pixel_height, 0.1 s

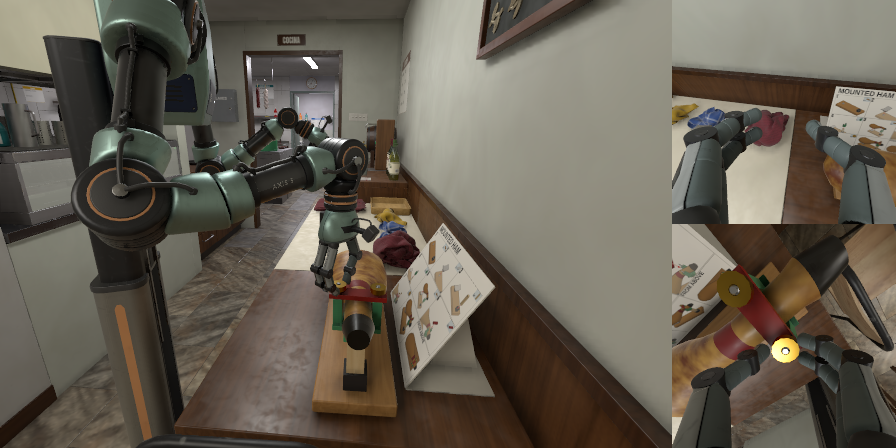R 9 287 546, 0 100 0, -65 0 -76, 30, tips 0 -24 145, 12 22 146, -12 23 146. L 38 97 1140, 85 51 8, 5 6 -100, 48, tips 0 33 145, 12 -32 147, -12 -32 147. Base. Camera 556, 0 30 95, 100 -1 0

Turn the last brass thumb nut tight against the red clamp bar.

R338281269501457500502t500499500i500502500m500500500 L345154458500500500501t500500500i500500499m500500500 B500500500
